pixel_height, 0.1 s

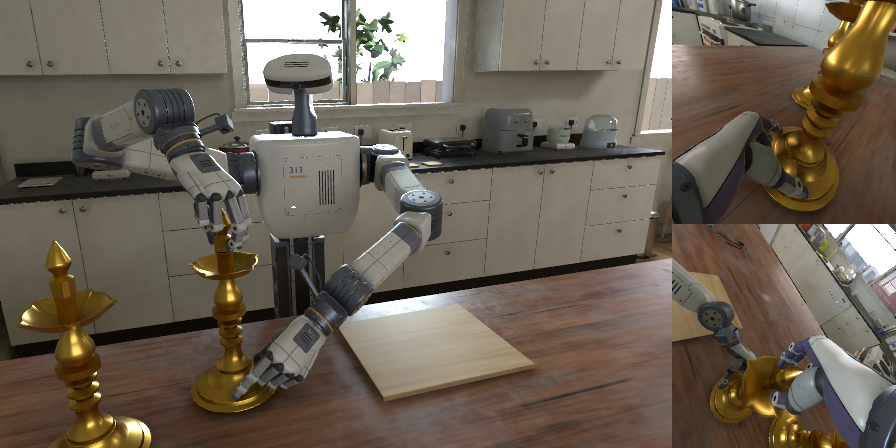R -181 232 706, -1 100 0, 78 1 -62, 35, tips 15 21 125, 24 72 125, 6 72 125, -10 41 65, -22 40 57. L -153 476 700, -72 68 13, 18 0 98, 64, tips 18 6 125, 16 -100 126, 6 -45 64, -10 -43 57, -22 -41 52. Base. Camera 505, 0 29 96, 100 2 0

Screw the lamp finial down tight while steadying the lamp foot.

R222239271501444500499t500502500i500499500m500499500r500500500l501500501 L249377023500500499485t497489502i499511503m500500500r500500500l500501501 B500500500
